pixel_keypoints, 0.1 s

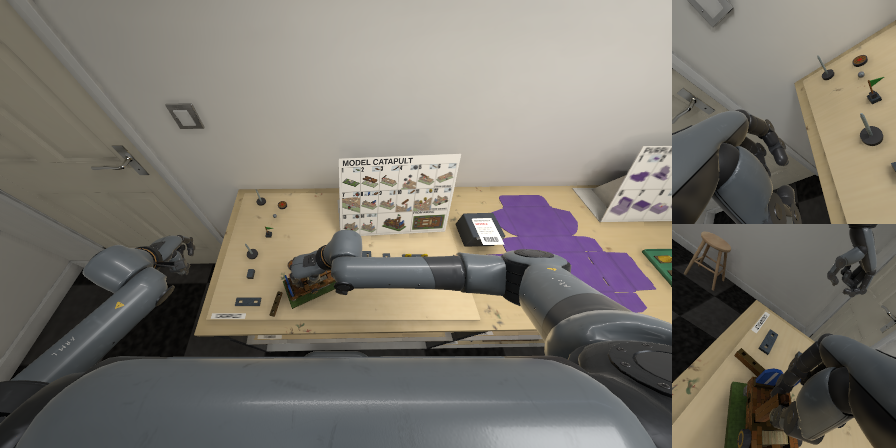R -91 175 675, -6 58 81, -100 -7 -2, 0, tips 15 36 123, 24 57 125, 6 45 64, -14 42 57. L -421 106 641, 0 56 83, 27 80 -54, 10, tips 17 -28 108, 26 -65 109, 6 -44 75, -13 -40 66. Base. Head 0 56. Camera 774, 0 -56 -83

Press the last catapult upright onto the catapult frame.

R467559501t507522492i498478490m500500500r500500500 L326522500352563496353545503t500501500i500500500m500500499r500500500 B500500500
